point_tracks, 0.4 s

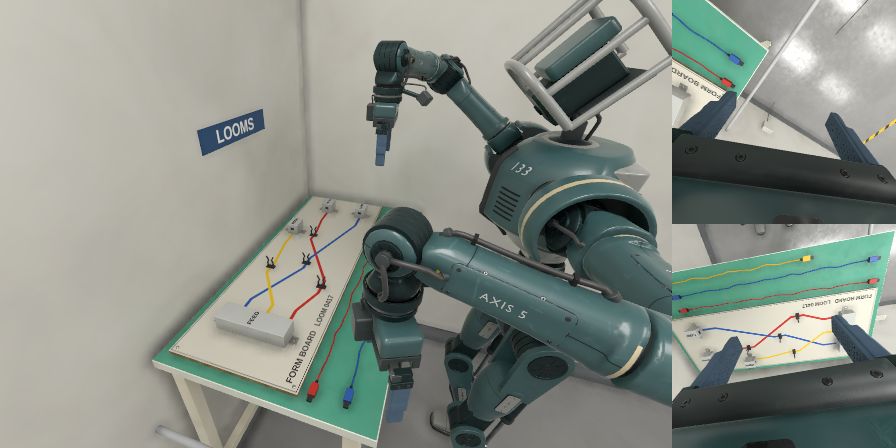R 117 -176 764, -1 86 51, -25 49 -84, 110. L 64 202 430, -1 88 48, 11 48 -87, 110. Base. Camera 694, 1 -86 -51
0: (386.6, 100.2, 0.704)
1: (385.1, 144.6, 0.819)
2: (378.8, 160.2, 0.710)
10: (389.5, 302.9, 0.372)
11: (394.4, 415.7, 0.373)
12: (371.4, 331.5, 0.486)
base: (0.000, 0.000, 0.000)

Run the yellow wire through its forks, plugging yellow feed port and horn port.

0: (386.6, 100.1, 0.703)
1: (385.1, 144.5, 0.818)
2: (378.8, 160.1, 0.710)
10: (368.3, 334.9, 0.452)
11: (380.2, 427.1, 0.453)
12: (344.6, 356.9, 0.559)
